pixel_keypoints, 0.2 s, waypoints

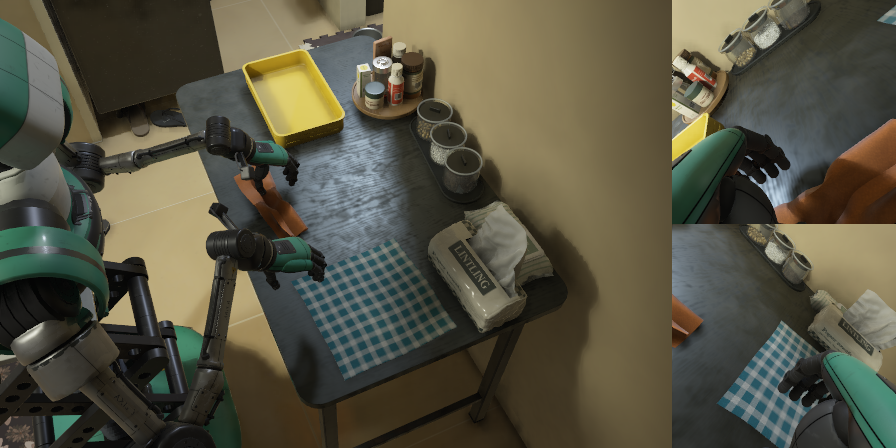R -84 99 1221, 3 62 79, 85 -43 30, 57, tips 15 11 124, 21 83 126, 4 82 125, -13 83 121, -27 85 109. L -137 -90 1459, 1 61 79, -89 37 -27, 54, tips 15 -12 125, 21 -81 126, 4 -81 125, -13 -82 121, -28 -83 109. Base. Camera 1127, -2 -61 -79

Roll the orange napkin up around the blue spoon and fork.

R450520500440587501472563499t500500500r500501500l500500499 L434394508425456508454439508t500500500i500501500m500501500l500501500 B500500500
